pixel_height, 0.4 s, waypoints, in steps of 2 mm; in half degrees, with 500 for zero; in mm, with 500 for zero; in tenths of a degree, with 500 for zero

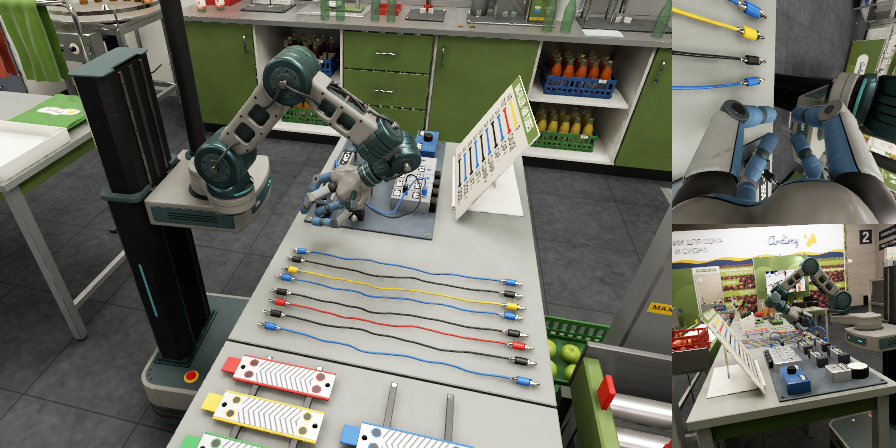R -58 635 937, -76 64 12, -34 -54 77, 35, tips 0 -27 158, 27 0 158, 0 27 158, -27 0 157. Base. Camera 1584, 0 59 81, 100 1 0

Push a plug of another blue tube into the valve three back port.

R307220467501500504501t500500500i500500500m500500500r499500500 B500500500
